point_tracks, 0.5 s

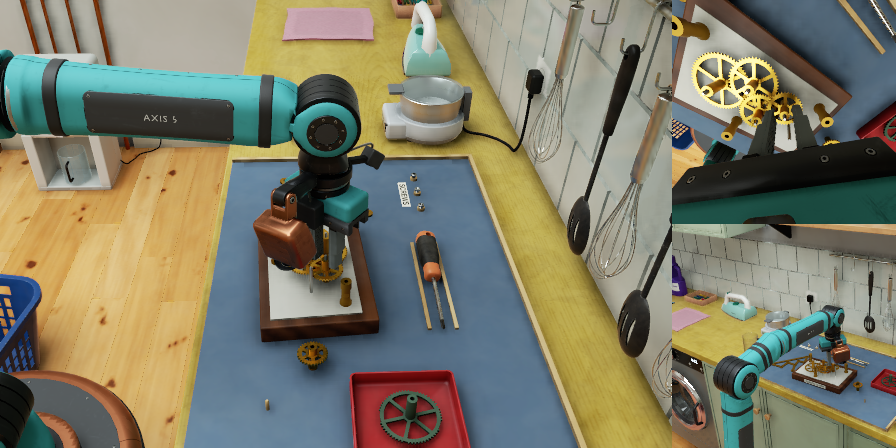R -14 44 931, -1 80 61, 80 37 -47, 23. Camera 694, 1 -80 -61
0: (325.0, 184.6, 0.859)
1: (313.5, 247.6, 0.942)
2: (337.0, 259.2, 0.921)

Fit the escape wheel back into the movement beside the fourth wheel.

0: (317.1, 198.3, 0.777)
1: (301.9, 270.6, 0.853)
2: (333.8, 274.4, 0.847)
